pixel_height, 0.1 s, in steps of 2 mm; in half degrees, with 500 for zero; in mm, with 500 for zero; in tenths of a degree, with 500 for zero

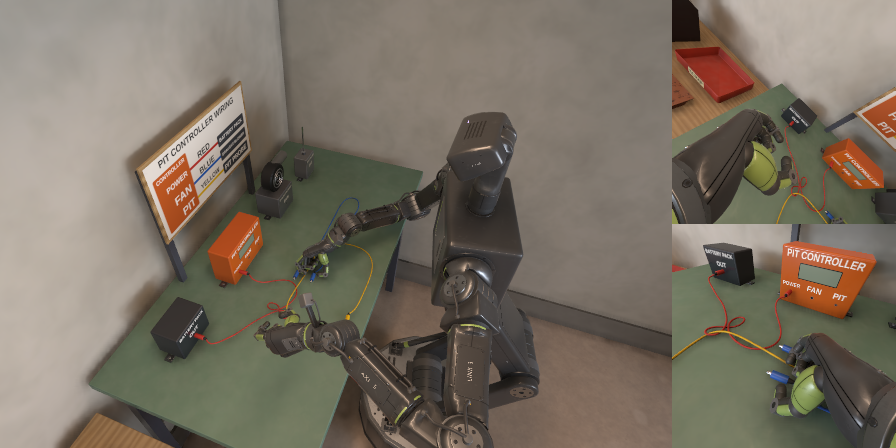R -73 1138 899, -11 86 -50, -98 -1 20, 20, tips 16 23 106, 17 72 107, 6 44 74, -10 40 66, -22 39 60. L -142 883 569, -31 48 82, 84 -26 47, 12, tips 17 -28 106, 17 -66 108, 6 -44 74, -10 -40 66, -22 -39 59. Base. Camera 1963, 1 70 71, 100 -1 0

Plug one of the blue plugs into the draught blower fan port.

R312276412500503500495t501503500i501495500m500500500r500500500l500500500 L273317540500500500500t500500501i500500500m500500500r500500500l500500500 B500500500
